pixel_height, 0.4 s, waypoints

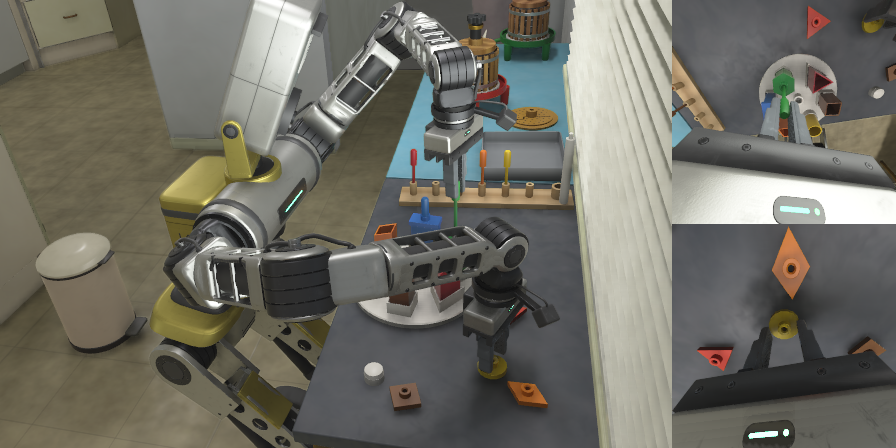R 170 730 705, 0 100 0, -62 0 -79, 36. L 148 563 934, 2 100 -1, -62 0 -78, 13. Base. Camera 765, -5 55 83, 100 10 0

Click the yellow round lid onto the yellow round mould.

R492357029500500500473 L454215145500500500496 B500500500
